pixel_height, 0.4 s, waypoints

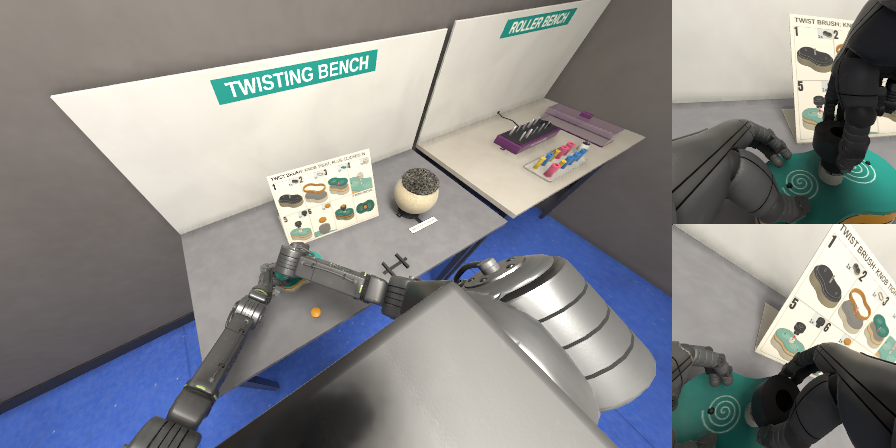R -133 686 375, 0 100 0, -4 0 100, 46, tips 12 8 104, 20 67 105, 4 67 106, -8 35 48, -18 34 43. L -179 723 345, 56 70 44, 54 10 -84, 41, tips 14 -13 105, 20 -67 105, 5 -66 105, -8 -34 56, -17 -33 50. Base. Head -31 52. Camera 790, 0 79 62, 100 0 0

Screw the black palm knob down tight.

R295260106500434500506t500496500i500503500m500504500r500500500l500500500 L284274058499500501498t489499499i500500500m499502500r499500500l500500500 B500500500 E500500
